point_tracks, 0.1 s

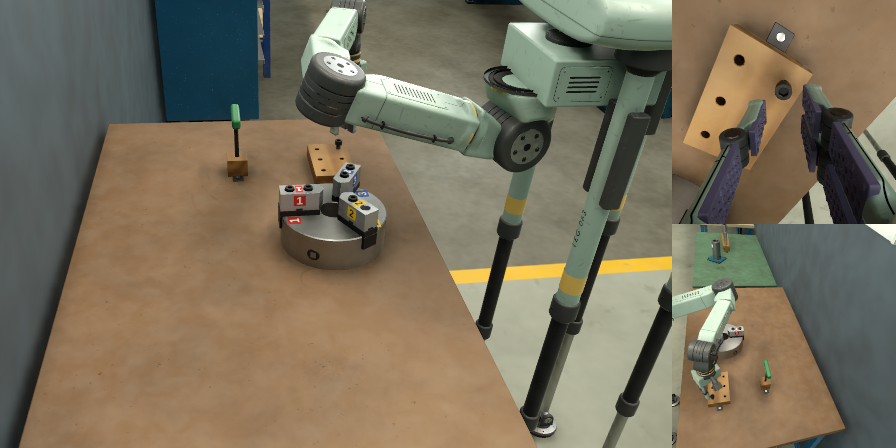R 13 -226 1477, -5 83 55, 77 -32 55, 29. Base. Camera 1544, 5 -83 -55
0: (343.5, 72.9, 1.411)
1: (332.3, 126.1, 1.463)
2: (348.8, 121.1, 1.490)
base: (0.000, 0.000, 0.000)

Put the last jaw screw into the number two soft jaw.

0: (343.4, 78.6, 1.417)
1: (331.9, 131.3, 1.470)
2: (348.4, 126.2, 1.497)
